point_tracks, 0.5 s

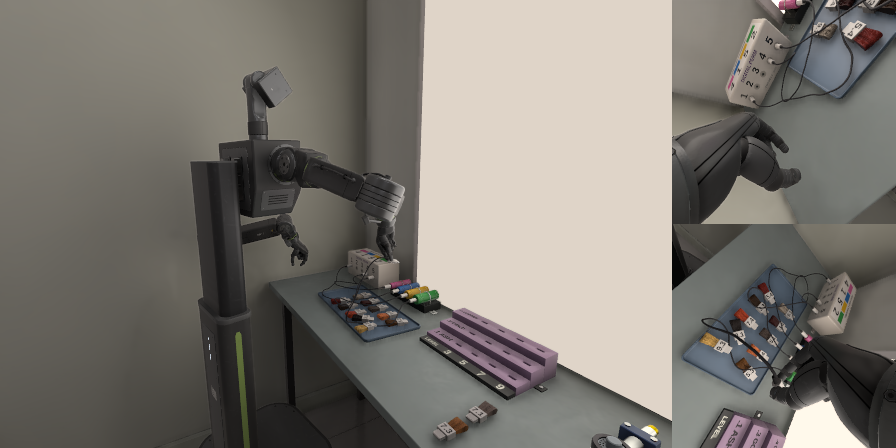R 177 114 1125, 32 93 -21, -17 27 95, 3, tips 13 28 104, 13 49 106, 6 38 53, -8 36 47, -18 35 43. L -168 174 1483, -28 89 36, -89 -10 -44, 14, tips 13 -20 105, 13 -58 105, 6 -37 63, -9 -34 55, -18 -33 49. Base. Camera 574, -2 -98 -19
0: (376.1, 224.0, 1.150)
1: (389.6, 256.8, 1.114)
2: (387.4, 258.0, 1.136)
3: (0.013, 0.028, 0.104)
4: (0.013, 0.049, 0.106)
5: (0.006, 0.038, 0.053)
6: (-0.008, 0.036, 0.047)
7: (-0.018, 0.035, 0.043)
10: (303.2, 238.7, 1.440)
11: (292.8, 262.5, 1.476)
12: (300.2, 262.9, 1.491)
13: (0.013, -0.020, 0.105)
14: (0.013, -0.058, 0.105)
15: (0.006, -0.037, 0.063)
16: (-0.009, -0.034, 0.055)
17: (-0.018, -0.033, 0.049)
base: (0.000, 0.000, 0.000)

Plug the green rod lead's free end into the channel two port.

0: (386.2, 185.4, 1.164)
1: (401.7, 216.2, 1.180)
2: (398.8, 216.0, 1.199)
3: (0.014, 0.042, 0.100)
4: (0.016, 0.034, 0.100)
6: (-0.008, 0.036, 0.048)
10: (303.2, 238.7, 1.440)
11: (292.9, 262.5, 1.476)
12: (300.2, 262.9, 1.491)
